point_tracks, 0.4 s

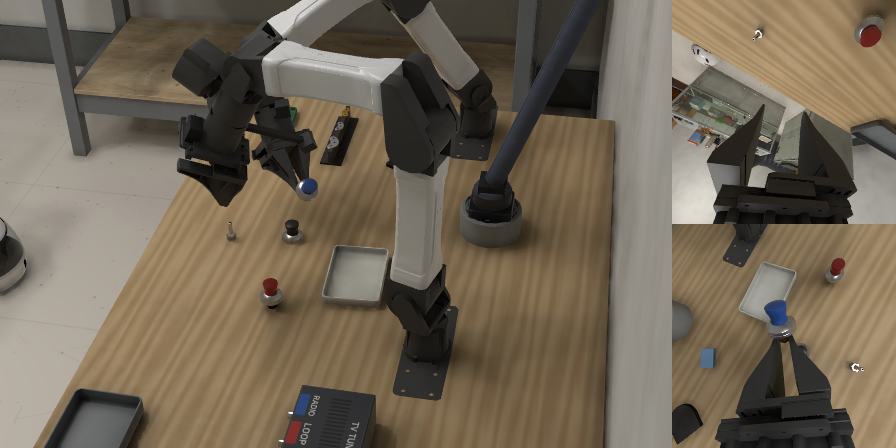R -53 -59 1767, 30 95 -7, -91 27 -30, 13. L -165 -54 1657, -41 63 66, 7 75 -66, 48. Camera 1132, -3 -79 -61
0: (279.3, 114.9, 1.775)
1: (311.2, 183.1, 1.772)
2: (292.3, 188.5, 1.762)
10: (253.2, 132.7, 1.577)
11: (224.8, 204.1, 1.634)
12: (224.5, 170.9, 1.679)

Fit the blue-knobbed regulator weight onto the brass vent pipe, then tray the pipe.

0: (302.6, 134.0, 1.711)
1: (331.7, 204.5, 1.738)
2: (319.4, 209.4, 1.728)
10: (221.5, 156.5, 1.543)
11: (188.7, 232.0, 1.585)
12: (193.9, 202.6, 1.638)
